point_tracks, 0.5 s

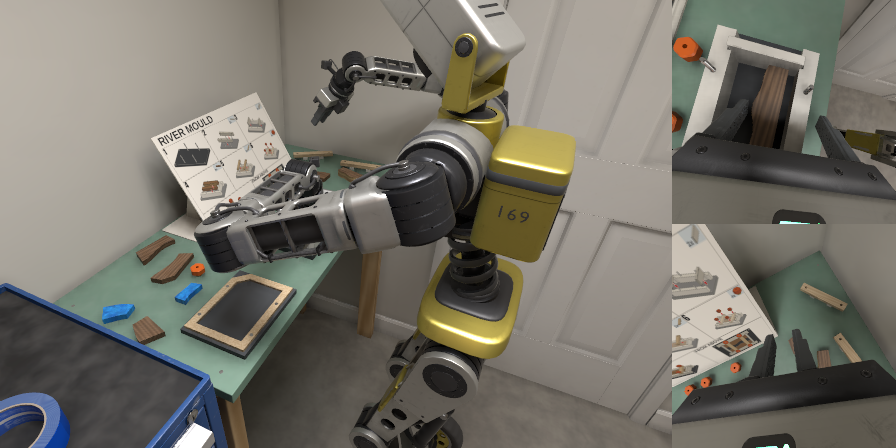R -51 -314 1210, -48 46 75, 62 -42 66, 24. L -36 -20 1061, 20 42 89, 92 24 -32, 95. Base. Camera 614, 2 -83 -55
0: (337.1, 90.0, 1.121)
1: (313.1, 120.3, 1.196)
2: (322.7, 116.6, 1.225)
10: (309.7, 193.5, 0.955)
11: (341.5, 220.7, 1.042)
12: (302.0, 210.6, 1.079)
base: (0.000, 0.000, 0.000)

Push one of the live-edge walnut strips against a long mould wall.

0: (337.2, 90.0, 1.120)
1: (313.2, 120.2, 1.196)
2: (322.7, 116.6, 1.225)
10: (309.6, 193.5, 0.955)
11: (334.3, 218.8, 1.049)
12: (308.6, 212.3, 1.073)
